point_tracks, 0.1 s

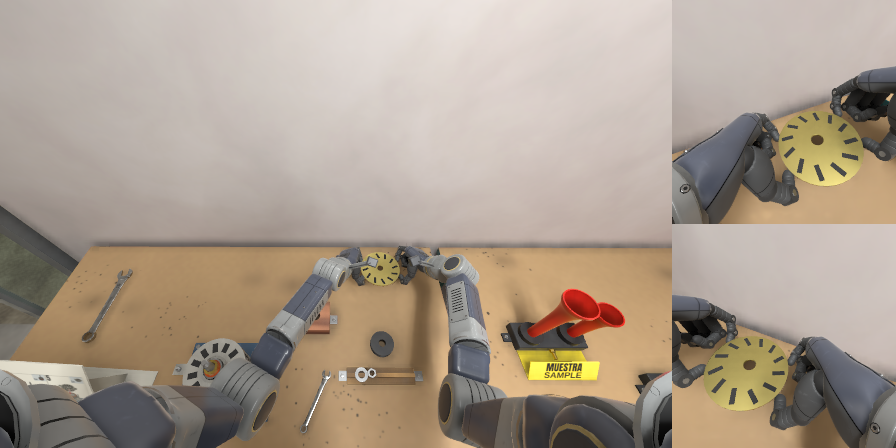R 197 147 866, -44 58 69, -1 -77 64, 30, tips 14 16 107, 16 78 107, 7 43 74, -10 40 66, -21 39 59. L 87 150 866, 44 57 69, 1 77 -64, 30, tips 15 -16 107, 16 -78 108, 7 -43 74, -10 -40 66, -22 -39 60. Base. Head 0 50. Camera 810, 0 -64 -77
0: (420.4, 249.5, 0.784)
1: (397.2, 275.4, 0.850)
2: (394.7, 261.9, 0.882)
3: (0.014, 0.016, 0.107)
4: (0.016, 0.078, 0.107)
5: (0.007, 0.043, 0.074)
6: (-0.010, 0.040, 0.066)
7: (-0.021, 0.039, 0.059)
10: (346.6, 250.9, 0.783)
11: (362.4, 276.4, 0.850)
12: (361.3, 262.9, 0.882)
13: (0.015, -0.016, 0.107)
14: (0.016, -0.078, 0.108)
15: (0.007, -0.043, 0.074)
16: (-0.010, -0.040, 0.066)
17: (-0.022, -0.039, 0.060)
base: (0.000, 0.000, 0.000)
head: (0.001, 0.872)

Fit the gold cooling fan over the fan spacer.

0: (421.2, 244.6, 0.767)
1: (397.4, 271.5, 0.833)
2: (394.8, 257.9, 0.865)
3: (0.022, 0.016, 0.107)
7: (-0.021, 0.039, 0.060)
10: (348.2, 246.0, 0.765)
11: (364.2, 272.7, 0.831)
12: (363.0, 258.9, 0.864)
13: (0.020, -0.015, 0.107)
14: (0.016, -0.077, 0.107)
16: (-0.010, -0.041, 0.065)
17: (-0.021, -0.039, 0.060)
